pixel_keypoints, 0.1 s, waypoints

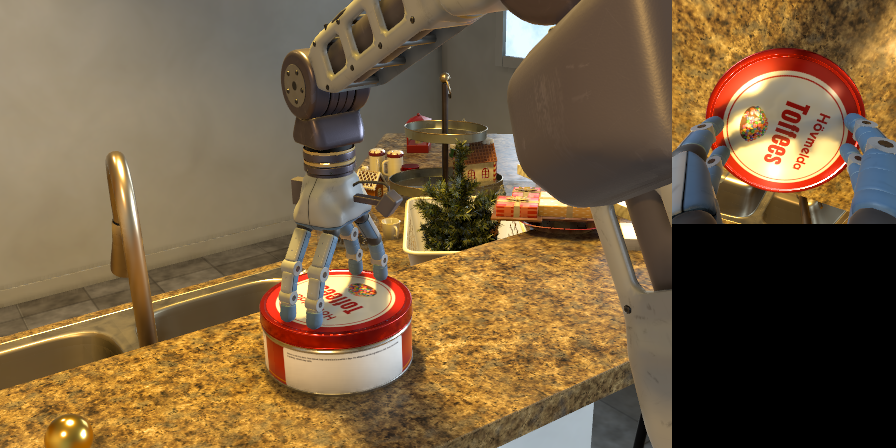R 1 79 914, 5 94 35, -55 32 -77, 126, tips 18 -72 147, 18 72 146, -18 72 146, -18 -72 146. Camera 477, -5 -94 -34

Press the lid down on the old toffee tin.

R496467504530577500467642508t500507502i500489504m500490504r500511504
